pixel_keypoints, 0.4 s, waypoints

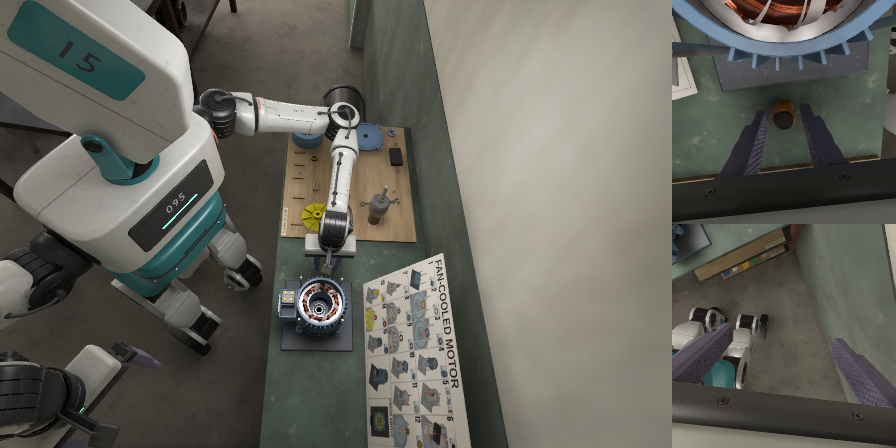R -347 287 562, -9 46 88, -51 74 -44, 128. L -29 123 1034, -10 46 88, -99 -4 -9, 43. Base. Camera 1019, 9 -46 -88

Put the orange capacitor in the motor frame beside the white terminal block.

L493537500482560501496561499
